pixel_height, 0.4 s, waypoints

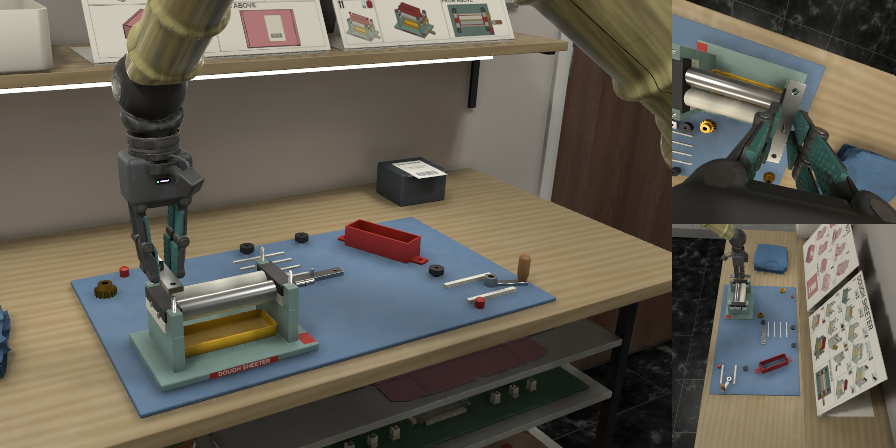R -216 402 877, 0 100 -1, -87 0 -50, 20. Base. Camera 562, 1 37 93, 100 -3 0

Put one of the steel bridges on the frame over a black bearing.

R160262156500500500491 B500500500
